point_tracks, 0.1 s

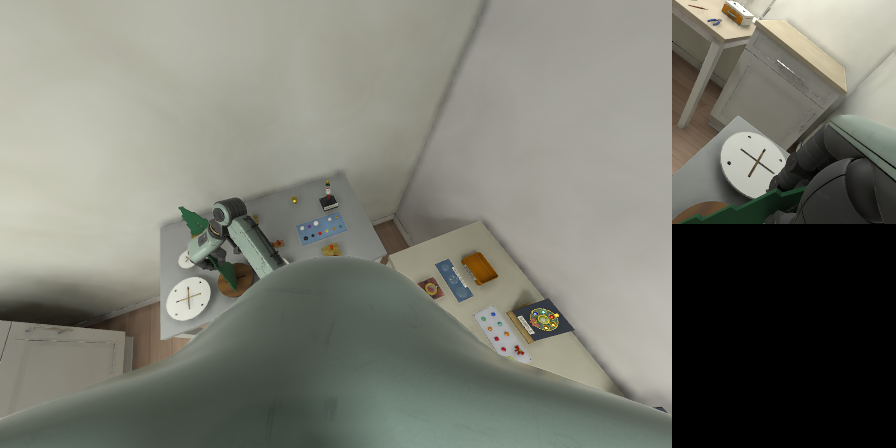R -420 138 786, -7 53 85, -92 29 -26, 0, tips 20 45 148, 32 62 150, 7 62 149, -13 52 67. Base. Camera 1728, 0 -49 -87
0: (200.4, 247.2, 0.685)
1: (218.5, 261.3, 0.789)
2: (212.4, 263.2, 0.784)
3: (0.020, 0.045, 0.148)
4: (0.032, 0.062, 0.150)
5: (0.007, 0.062, 0.149)
6: (-0.013, 0.052, 0.067)
base: (0.000, 0.000, 0.000)

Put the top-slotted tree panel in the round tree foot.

0: (201.4, 248.0, 0.690)
1: (219.2, 261.9, 0.794)
2: (213.3, 263.8, 0.789)
3: (0.021, 0.069, 0.138)
4: (0.028, 0.050, 0.144)
5: (0.007, 0.051, 0.143)
